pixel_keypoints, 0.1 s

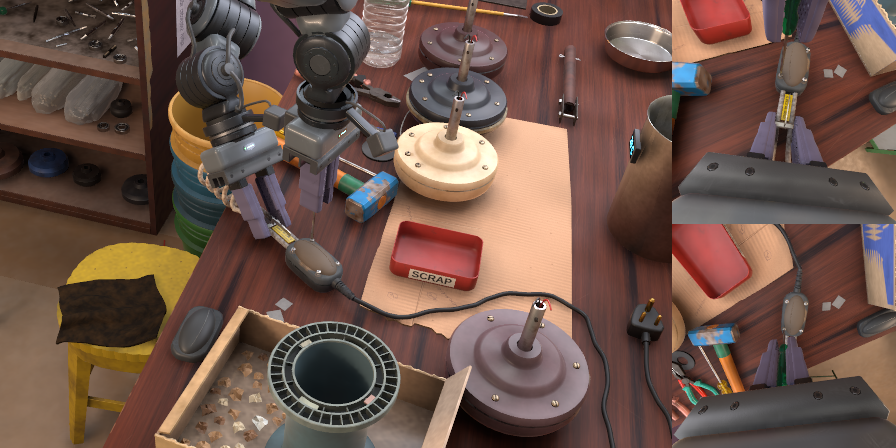R -24 -36 1053, -10 74 67, -54 53 -66, 13. L -88 0 1136, 36 91 18, -73 40 -55, 25. Camera 782, 9 -74 -66

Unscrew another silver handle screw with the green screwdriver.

R487342502481452499478467505 L400375500428504506440495494
